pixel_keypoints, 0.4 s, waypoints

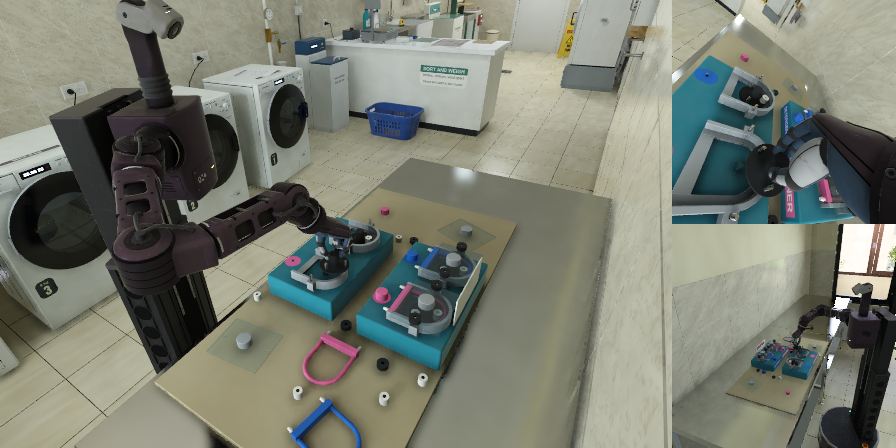R -5 67 893, 4 84 54, 86 -30 41, 15, tips 12 25 104, 21 51 106, 5 54 105, -9 36 47, -18 35 43. Base. Camera 691, -5 -84 -55

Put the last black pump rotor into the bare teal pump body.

R484482535484548539492546528t502516495i498492497m501494498r500500500l501499501 B500500500
